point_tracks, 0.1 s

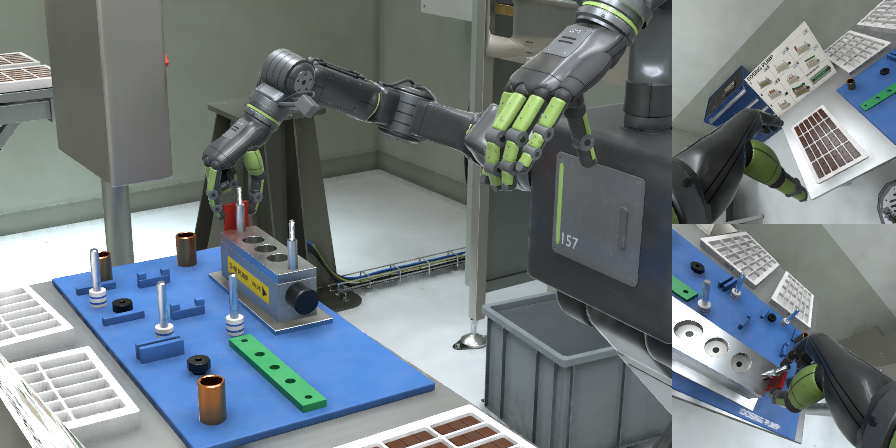R -157 -23 1641, 0 94 34, -88 16 -44, 23, tips 15 19 124, 15 68 125, 6 45 63, -10 43 56, -22 42 51. L 200 -57 1042, 1 95 32, 87 -17 46, 96, tips 15 12 123, 21 -106 124, 4 -106 125, -13 -107 122, -28 -104 102. Base. Camera 625, -1 -95 -32
0: (229.8, 131.9, 1.601)
1: (245.7, 205.6, 1.651)
2: (219.8, 210.0, 1.632)
3: (0.015, 0.019, 0.124)
4: (0.015, 0.068, 0.125)
5: (0.006, 0.045, 0.063)
6: (-0.010, 0.043, 0.056)
7: (-0.022, 0.042, 0.051)
10: (546.4, 40.4, 1.003)
11: (585.9, 155.8, 1.068)
12: (492.1, 172.7, 1.015)
13: (0.015, 0.012, 0.123)
14: (0.021, -0.106, 0.124)
15: (0.004, -0.106, 0.125)
16: (-0.013, -0.107, 0.122)
17: (-0.028, -0.104, 0.102)
base: (0.000, 0.000, 0.000)

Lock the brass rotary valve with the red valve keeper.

0: (230.1, 135.9, 1.602)
1: (241.3, 210.2, 1.649)
2: (224.7, 213.1, 1.637)
3: (0.017, 0.034, 0.121)
4: (0.017, 0.054, 0.121)
7: (-0.021, 0.041, 0.051)
10: (546.4, 40.5, 1.003)
11: (585.9, 155.9, 1.068)
12: (492.1, 172.9, 1.015)
